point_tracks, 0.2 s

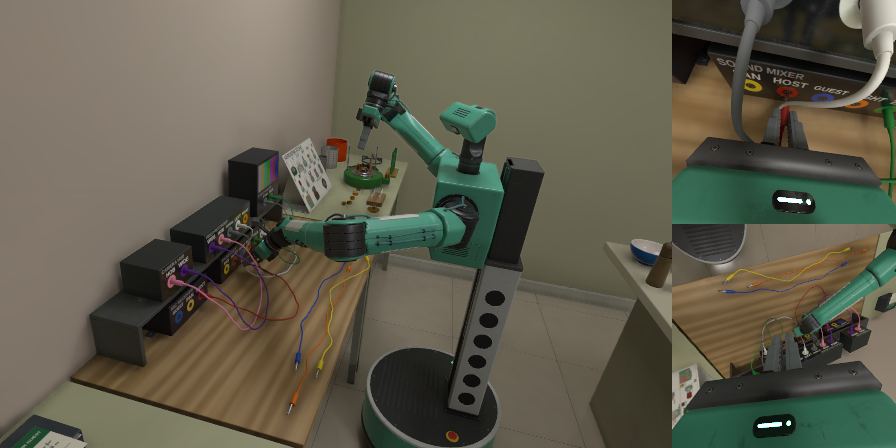R 85 -259 1380, -31 94 11, -22 5 -97, 5. L -305 128 1432, -74 52 43, 24 -38 89, 11. Base. Camera 785, 8 -91 -42
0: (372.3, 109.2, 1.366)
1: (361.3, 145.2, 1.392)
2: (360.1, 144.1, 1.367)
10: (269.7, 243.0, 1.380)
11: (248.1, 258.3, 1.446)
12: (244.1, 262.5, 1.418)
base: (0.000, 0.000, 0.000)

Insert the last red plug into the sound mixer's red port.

0: (372.2, 109.3, 1.366)
1: (361.4, 145.3, 1.393)
2: (360.0, 144.1, 1.366)
10: (268.5, 242.7, 1.380)
11: (246.3, 258.6, 1.441)
12: (243.8, 261.4, 1.423)
